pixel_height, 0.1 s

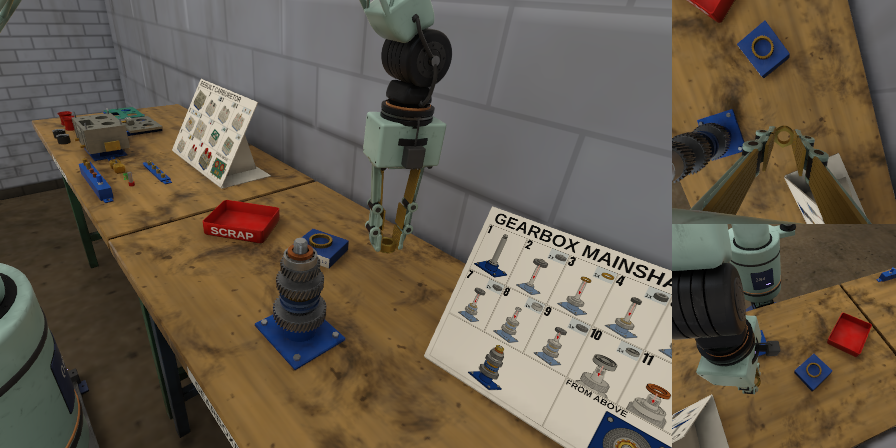R 127 418 690, -1 100 0, 97 2 26, 33. Camera 578, 3 50 87, 100 -5 0

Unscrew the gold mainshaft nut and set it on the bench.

R384256110500519498491
